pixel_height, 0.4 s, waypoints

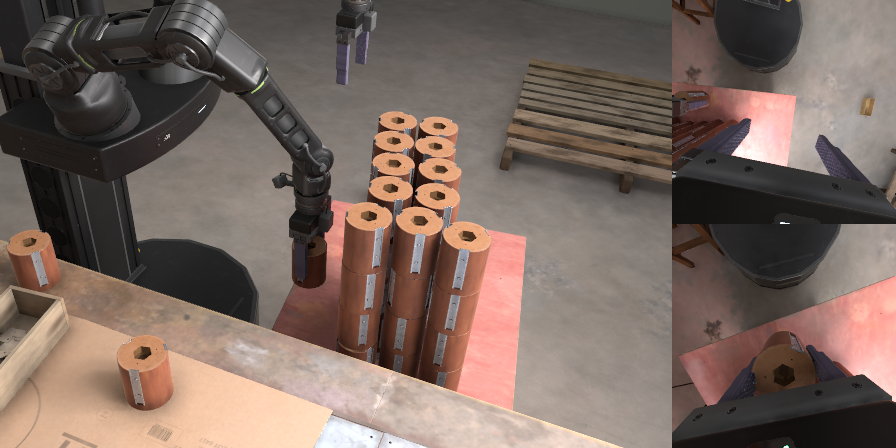R -17 962 1118, 0 100 0, 37 0 93, 74. L 65 678 1469, 0 100 0, 37 0 93, 110. Camera 1101, 3 61 79, 100 -4 0

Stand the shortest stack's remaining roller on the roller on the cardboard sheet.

R285237262500500501490 L351067423500500500500
